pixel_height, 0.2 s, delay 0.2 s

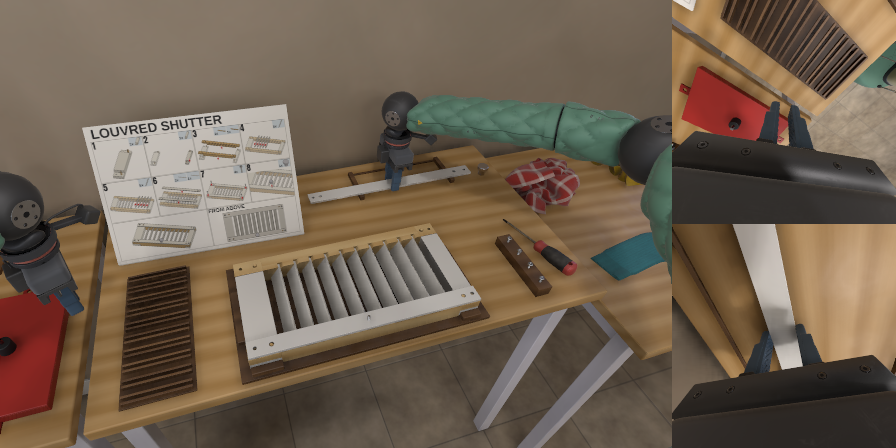R 153 713 893, 0 100 0, 28 0 -96, 33. L -423 574 404, 0 100 0, 63 0 -77, 14. Base. Camera 736, 0 70 72, 100 -1 0

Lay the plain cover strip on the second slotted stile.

R393165074500500500490 L071301162 B500500500
